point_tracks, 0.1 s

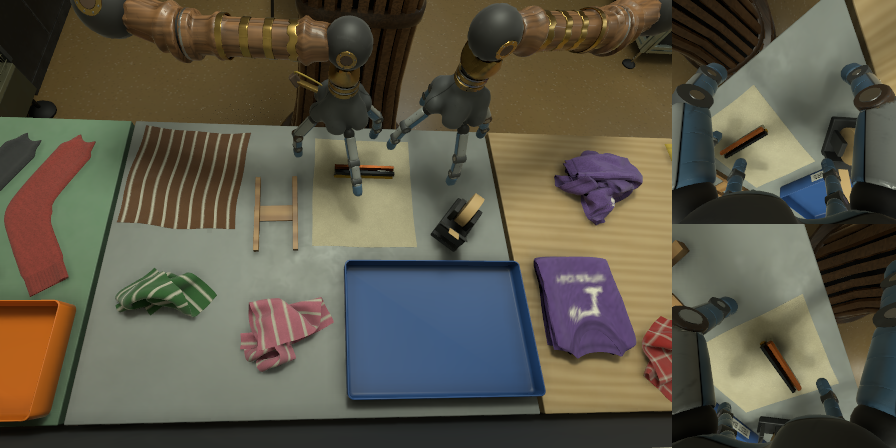R 2 -197 860, -7 37 93, 95 -27 18, 170, tips 0 -95 179, 146 0 157, 0 95 179, -146 0 157. L 236 -200 833, -6 37 93, 98 -15 13, 195, tips 0 110 179, 110 0 179, 0 -110 179, -110 0 179. Base. Camera 800, 7 -37 -93
0: (339.8, 107.7, 0.749)
1: (297.6, 150.2, 0.843)
2: (372.4, 132.5, 0.877)
3: (0.000, -0.095, 0.179)
4: (0.146, 0.000, 0.157)
5: (0.000, 0.095, 0.179)
6: (-0.146, 0.000, 0.157)
10: (455.8, 101.6, 0.722)
11: (479.5, 131.6, 0.846)
12: (392.0, 142.5, 0.819)
13: (0.000, 0.110, 0.179)
14: (0.110, 0.000, 0.179)
15: (0.000, -0.110, 0.179)
16: (-0.110, 0.000, 0.179)
base: (0.000, 0.000, 0.000)

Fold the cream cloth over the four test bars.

0: (337.3, 106.4, 0.749)
1: (295.4, 149.5, 0.843)
2: (370.1, 131.0, 0.878)
10: (451.8, 101.9, 0.726)
11: (475.3, 130.2, 0.853)
12: (389.2, 143.9, 0.823)
